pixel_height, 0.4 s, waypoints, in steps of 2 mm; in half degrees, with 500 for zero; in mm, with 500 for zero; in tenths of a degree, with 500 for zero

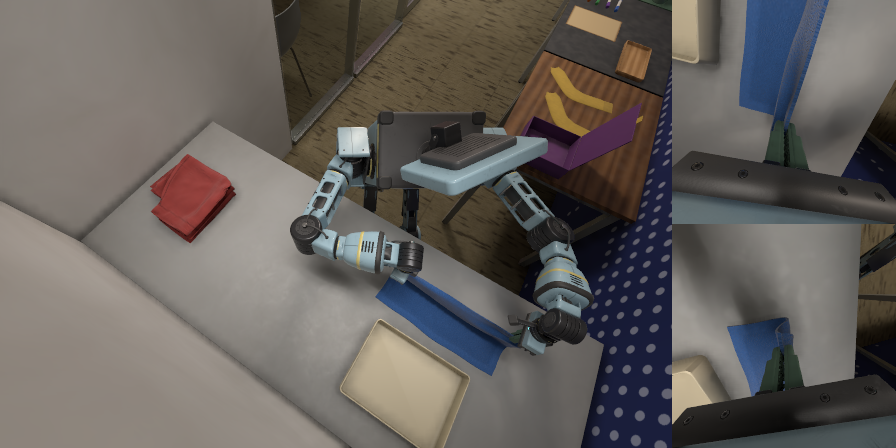R 263 1002 299, 13 99 11, 52 -16 84, 4. L 601 993 83, -4 100 -5, 54 7 84, 3. Base. Camera 1907, 3 90 43, 100 -4 0

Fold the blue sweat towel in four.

R405262458495500503501 L519329462505500496501 B500500500
